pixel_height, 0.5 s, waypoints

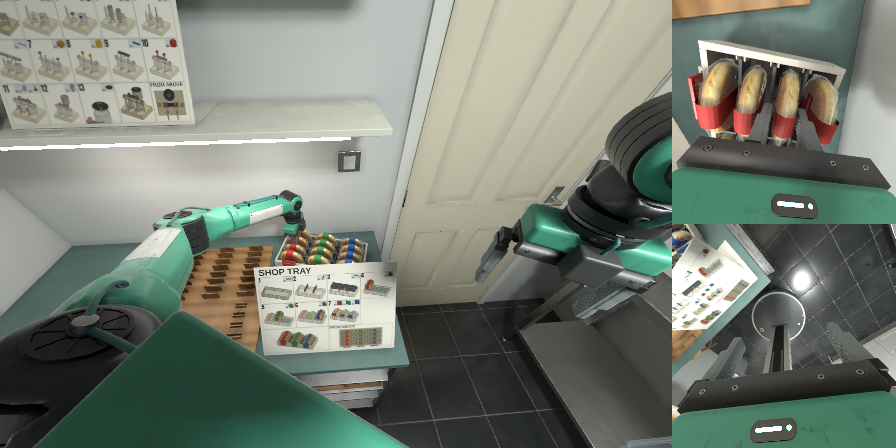R 271 286 171, 0 100 0, 90 0 -44, 110. L -168 724 670, 1 100 0, 19 0 98, 32. Base. Head 26 43. Camera 810, 0 68 73, 100 0 0

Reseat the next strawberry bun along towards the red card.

R529288524 L296236106 B500500500 E500500
